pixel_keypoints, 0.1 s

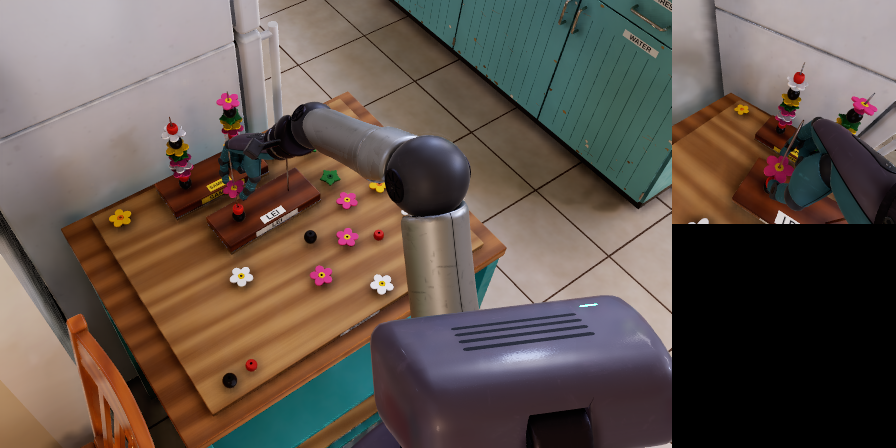R -189 -72 1279, -31 74 60, -71 -60 37, 22, tips 16 21 124, 15 70 125, 7 45 66, -10 42 59, -22 41 54. Base. Camera 1141, 2 -59 -81

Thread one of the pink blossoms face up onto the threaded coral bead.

R415384525405466526396453522t499505500i501495499m500500500r500500500l501499501
